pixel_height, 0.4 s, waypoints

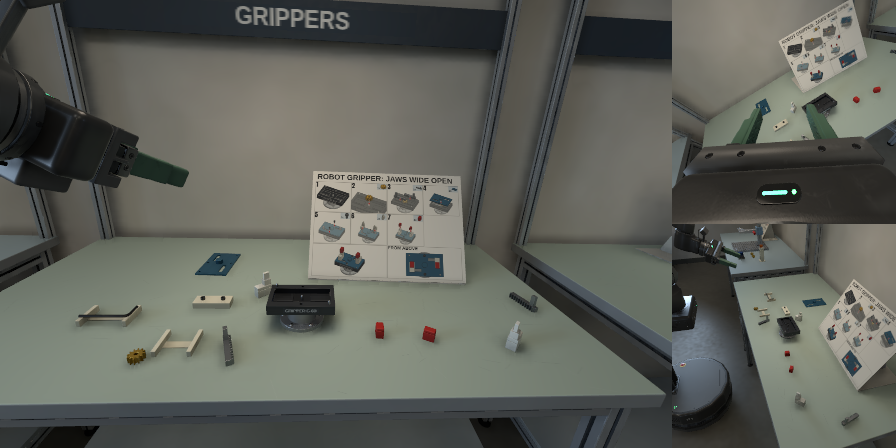R -204 49 335, 21 37 90, 91 27 -32, 64. Base. Camera 396, 1 32 95, 100 -4 0

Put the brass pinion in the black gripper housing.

R114236240482528520490 B500500500
